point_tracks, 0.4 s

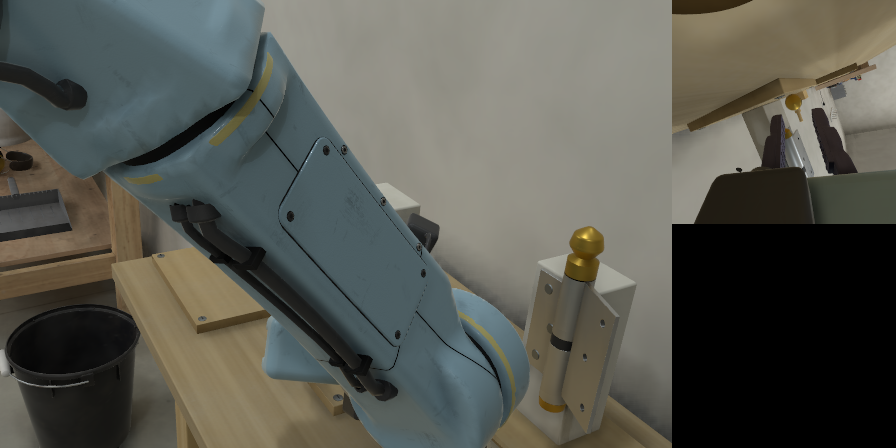R 10 100 594, -24 7 97, -96 -14 -23, 28. Camera 371, 5 -90 -43
0: (394.3, 362.2, 0.478)
1: (375.2, 348.6, 0.599)
2: (318.0, 342.8, 0.588)

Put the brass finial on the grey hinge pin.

0: (393.8, 361.9, 0.480)
1: (374.6, 349.0, 0.602)
2: (317.7, 343.1, 0.591)
